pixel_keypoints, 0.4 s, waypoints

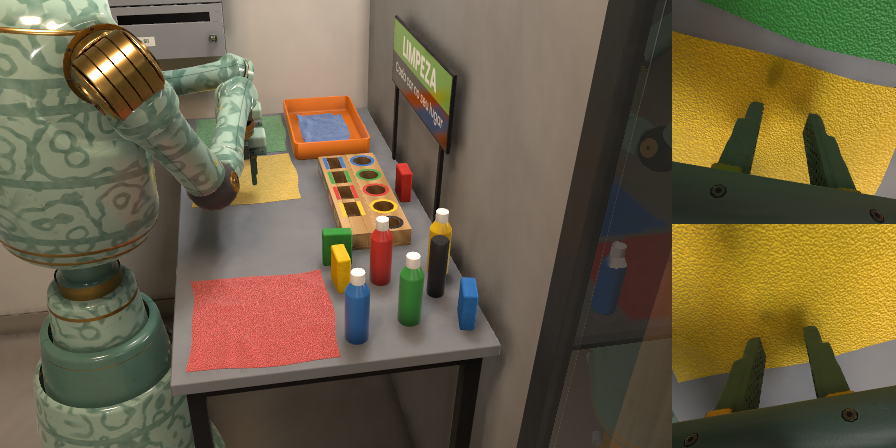R -212 -103 1546, 1 81 58, 99 -11 13, 33. L -240 -188 1691, -1 82 58, 98 -10 15, 35. Base. Camera 763, 0 -85 -52

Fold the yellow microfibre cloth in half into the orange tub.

R405382511398451510421448510 L403339509417401508396404508 B500500500
